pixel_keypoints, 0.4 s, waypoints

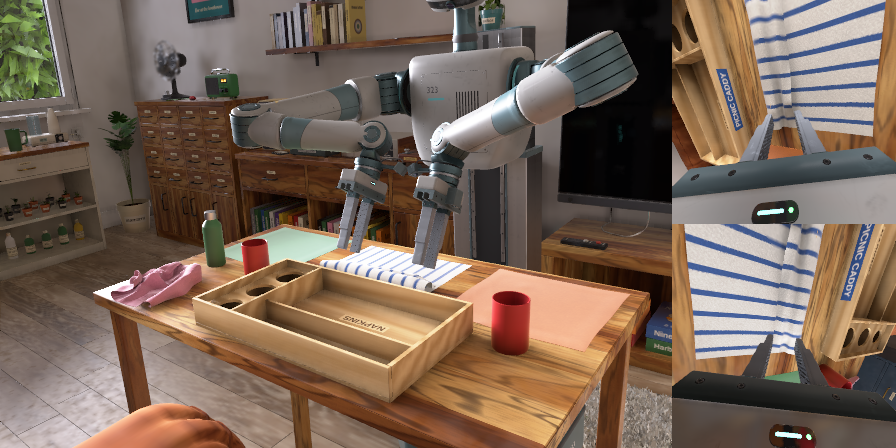R 31 50 1297, -24 97 -8, -60 -21 -77, 40. L 184 76 1169, -24 97 -9, 60 22 77, 40. Base. Camera 460, -6 -96 -28

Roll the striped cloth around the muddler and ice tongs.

R532446515541514543526523546 L607459516612535548599545552 B500500500
